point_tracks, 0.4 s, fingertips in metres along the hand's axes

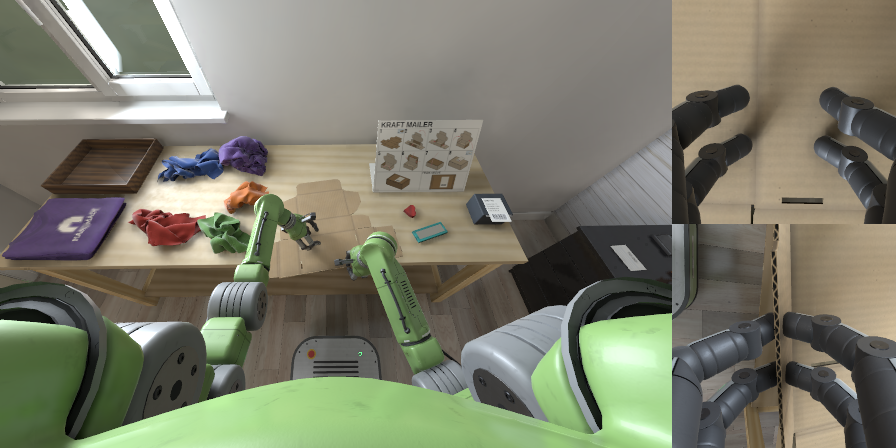R 62 147 788, -18 32 93, -16 -94 29, 0, tips 18 -7 144, 18 5 143, -18 6 143, -18 -7 143. L -90 53 882, 46 40 79, 16 84 -52, 44, tips 19 30 146, 18 -30 146, -18 -30 147, -18 30 147. Base. Head 0 58. Camera 1602, 0 -53 -85
0: (362.6, 258.9, 0.676)
1: (353.1, 267.6, 0.785)
2: (352.1, 261.9, 0.791)
3 thumb: (0.018, -0.007, 0.144)
4 index: (0.018, 0.005, 0.143)
5 middle: (-0.018, 0.006, 0.143)
6 ring: (-0.018, -0.007, 0.143)
10: (293.8, 224.4, 0.787)
11: (313.1, 243.7, 0.866)
12: (311.3, 229.7, 0.899)
13 thumb: (0.019, 0.030, 0.146)
14 index: (0.018, -0.030, 0.146)
15 middle: (-0.018, -0.030, 0.147)
16 ring: (-0.018, 0.030, 0.147)
base: (0.000, 0.000, 0.000)
head: (-0.008, 1.012)

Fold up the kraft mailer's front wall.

0: (362.3, 258.5, 0.679)
1: (352.8, 267.4, 0.787)
2: (351.8, 261.7, 0.793)
3 thumb: (0.018, 0.018, 0.127)
4 index: (0.018, -0.028, 0.118)
5 middle: (-0.018, -0.027, 0.119)
6 ring: (-0.018, 0.029, 0.116)
10: (292.3, 224.8, 0.783)
11: (311.8, 243.9, 0.862)
12: (310.2, 230.4, 0.894)
13 thumb: (0.019, 0.028, 0.146)
14 index: (0.018, -0.026, 0.146)
15 middle: (-0.018, -0.027, 0.146)
16 ring: (-0.018, 0.025, 0.146)
